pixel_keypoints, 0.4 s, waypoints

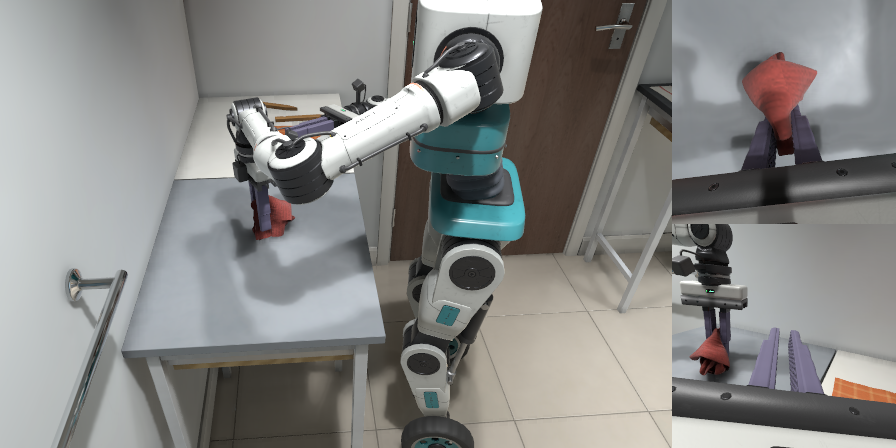R -108 -224 1332, -85 32 -43, -53 -41 74, 14. L -166 -5 1217, 3 83 56, 49 48 -73, 17. Base. Camera 1564, 0 -80 -60

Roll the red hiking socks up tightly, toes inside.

R496347500459367500453361500 L421428500430502500425494496 B500500500
